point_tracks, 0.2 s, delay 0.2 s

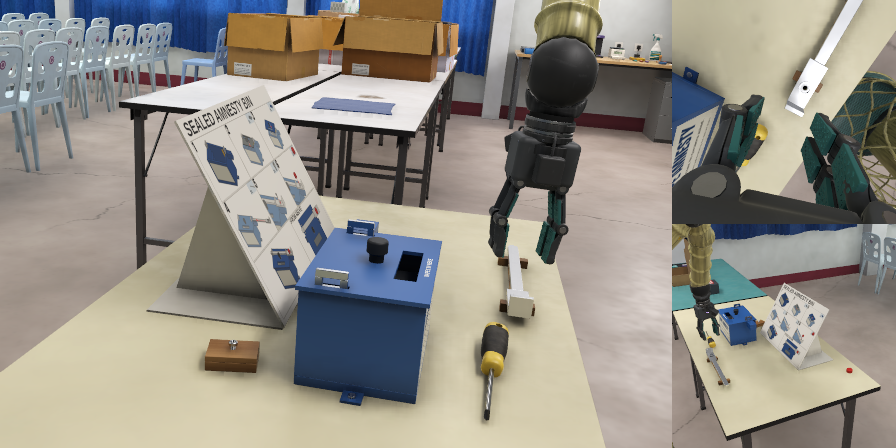R 254 26 971, -14 95 29, 99 14 2, 55. Camera 425, 7 -95 -30
0: (541.2, 156.6, 0.936)
1: (494.4, 238.5, 0.970)
2: (548.4, 246.0, 0.972)

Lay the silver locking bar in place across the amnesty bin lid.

0: (540.8, 161.2, 0.944)
1: (496.7, 242.8, 0.981)
2: (551.4, 250.0, 0.977)
